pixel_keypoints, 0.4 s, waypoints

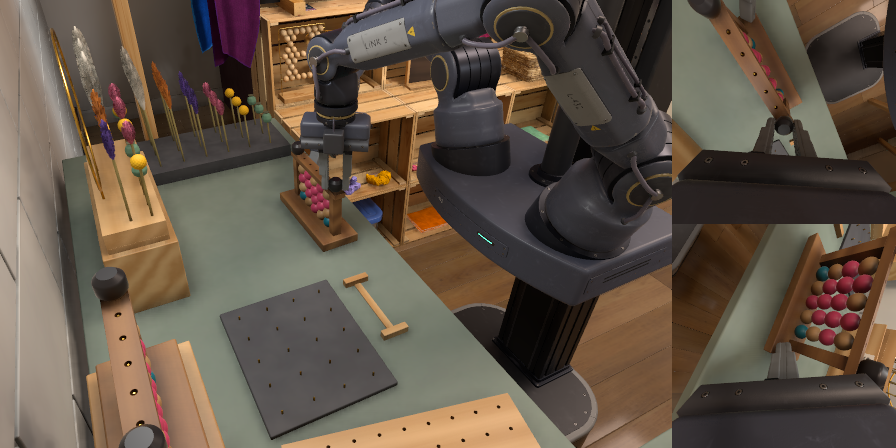R -58 -93 1087, -29 95 -10, -27 -19 -94, 0. L -1 -75 896, 0 81 59, 99 6 -8, 25. Base. Camera 612, 1 -80 -60

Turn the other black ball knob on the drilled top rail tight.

R488359502474439503471435503 L499341501513441491484428513 B500500500
